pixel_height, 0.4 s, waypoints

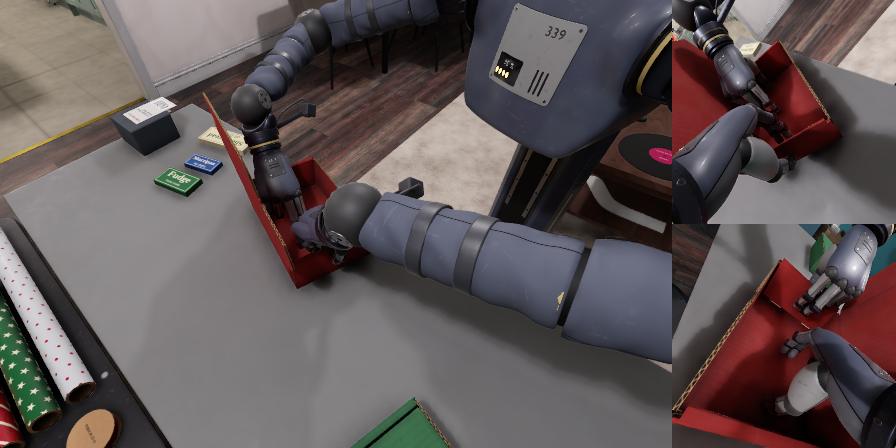R -115 509 476, -1 100 -1, 41 0 -91, 70, tips 14 5 124, 24 91 125, 6 91 125, -10 40 66, -21 39 59. L -31 479 350, 1 100 -2, 52 -3 -85, 24, tips 15 -32 123, 23 -70 126, 7 -71 125, -10 -40 62, -21 -40 56. Base. Camera 526, -4 75 66, 100 5 0

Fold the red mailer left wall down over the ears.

R293216002501500499506t501494500i500500500m500500501r500500500l500500500 L330255042498500497485t500499500i500505499m500504499r500500501l500500500 B500500500
